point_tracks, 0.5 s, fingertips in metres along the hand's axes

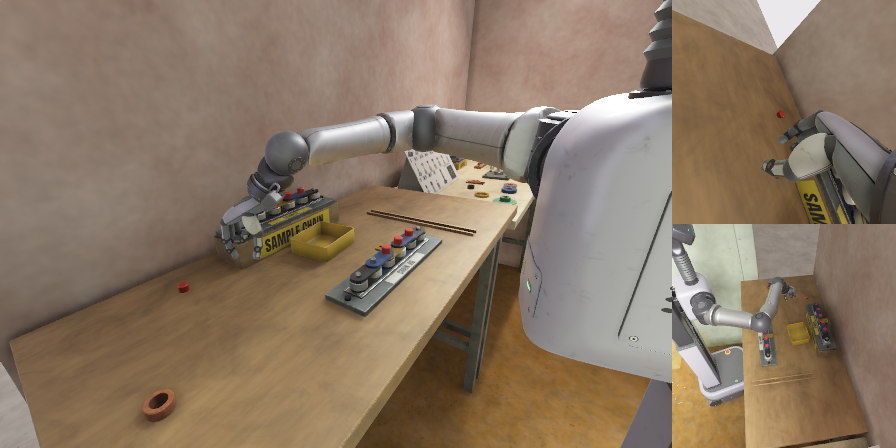R -167 53 557, 5 93 37, -99 -1 17, 18, tips 13 18 105, 12 61 106, 5 36 62, -8 34 55. Base. Camera 340, -6 -93 -38
0: (232.5, 188.8, 0.513)
1: (253.9, 252.2, 0.554)
2: (234.7, 251.6, 0.561)
3 thumb: (0.013, 0.018, 0.105)
4 index: (0.012, 0.061, 0.106)
5 middle: (0.005, 0.036, 0.062)
6 ring: (-0.008, 0.034, 0.055)
base: (0.000, 0.000, 0.000)

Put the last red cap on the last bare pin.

0: (180.6, 196.6, 0.538)
1: (204.7, 256.7, 0.579)
2: (186.8, 256.1, 0.586)
